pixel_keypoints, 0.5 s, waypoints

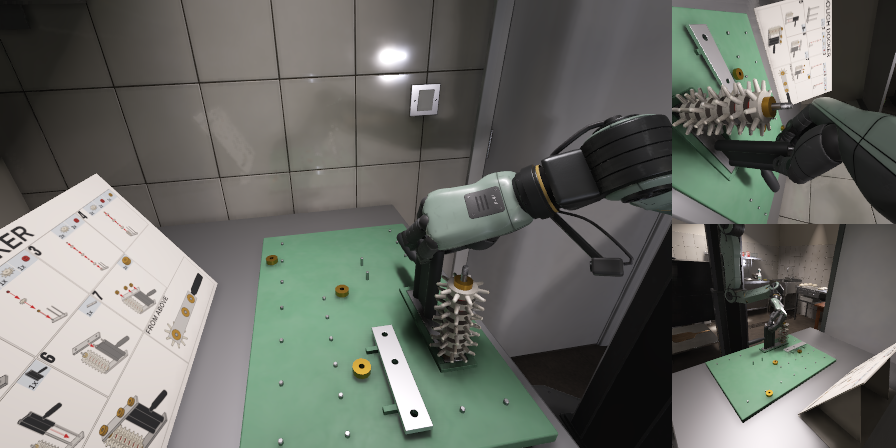R 152 41 506, -11 36 92, -99 4 -13, 3, tips 19 43 148, 31 64 150, 8 66 149, -14 52 67. Base. Camera 422, -4 -89 -46

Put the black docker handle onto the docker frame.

R631490493601532495585533494t500499500i500501500m500501500r500500500 B500500500
